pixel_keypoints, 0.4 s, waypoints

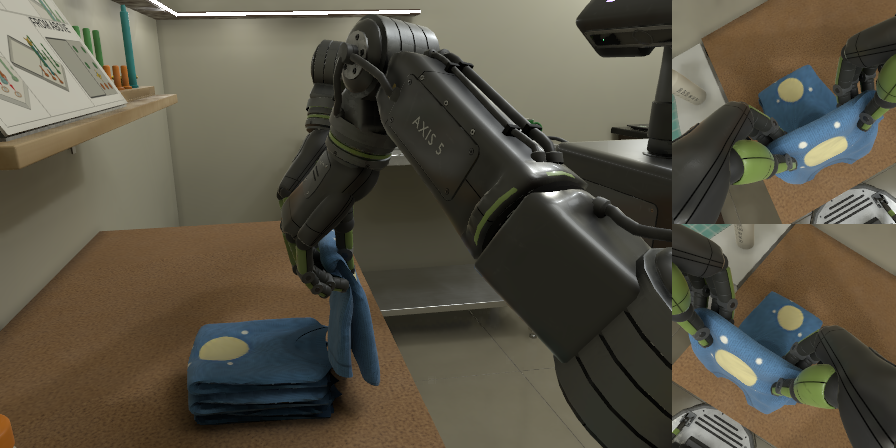R -4 19 663, 42 91 6, -90 42 -14, 3, tips 15 44 125, 21 63 126, 3 60 126, -13 54 121, -28 56 109. L 8 43 561, 33 76 56, 94 -34 -8, 2, tips 16 -45 125, 22 -63 126, 4 -61 127, -12 -53 122, -27 -70 109. Base. Camera 1187, -2 -96 -29

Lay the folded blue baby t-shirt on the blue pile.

R350463504411575503399587505t502522491i499490497m501492497r500499500l500500500 L321527507402631504388642506t501479492i499511497m500509496r500500499l500500500
